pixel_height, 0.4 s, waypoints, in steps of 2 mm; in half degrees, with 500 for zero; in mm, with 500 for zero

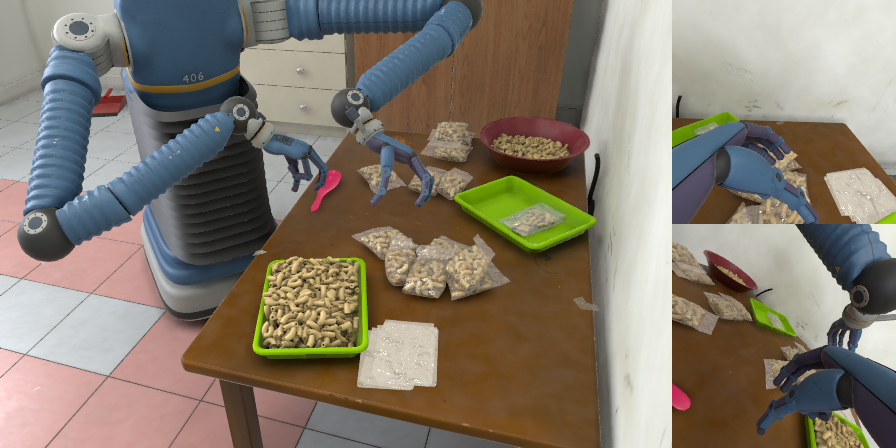R -108 689 1283, 20 98 4, 96 -19 -23, 44, tips 15 12 144, 24 71 142, 7 71 142, -8 31 70. L 99 623 1077, -5 71 -71, -100 -6 1, 79, tips 14 6 142, 23 -88 143, 6 -89 142, -11 -89 137. Camera 1225, -2 53 85, 100 5 0

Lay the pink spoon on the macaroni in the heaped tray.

R313166267509503516500t500500500r500500500 L405189309500500500501t500500500i500500500m500500500r500500500
